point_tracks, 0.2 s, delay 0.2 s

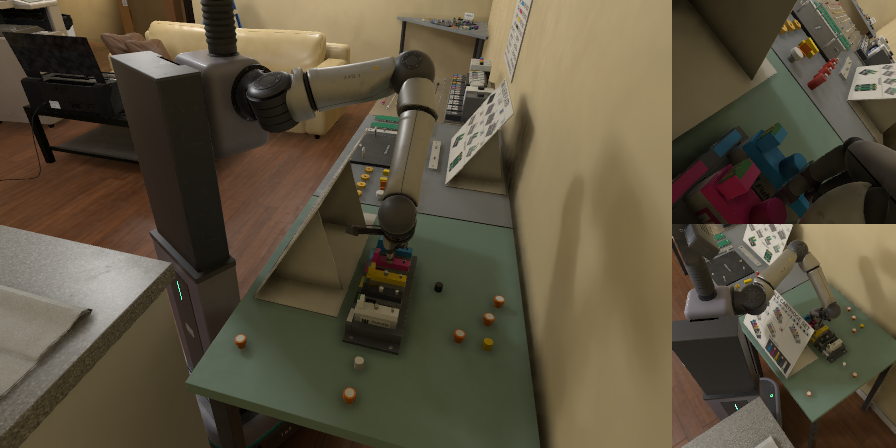R 124 73 913, -1 82 57, 28 -55 79, 6, tips 14 27 104, 13 54 105, 6 38 52, -8 36 46. Base. Camera 1465, 2 -83 -56
0: (395.4, 210.5, 0.845)
1: (389.5, 259.1, 0.903)
2: (391.5, 252.1, 0.923)
3: (0.014, 0.027, 0.104)
4: (0.013, 0.054, 0.105)
5: (0.006, 0.038, 0.052)
6: (-0.008, 0.036, 0.046)
base: (0.000, 0.000, 0.000)

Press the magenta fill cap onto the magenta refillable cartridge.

0: (398.2, 201.9, 0.831)
1: (391.3, 254.0, 0.883)
2: (394.8, 242.8, 0.916)
3: (0.013, 0.015, 0.104)
4: (0.012, 0.063, 0.105)
5: (0.006, 0.037, 0.057)
6: (-0.008, 0.034, 0.051)
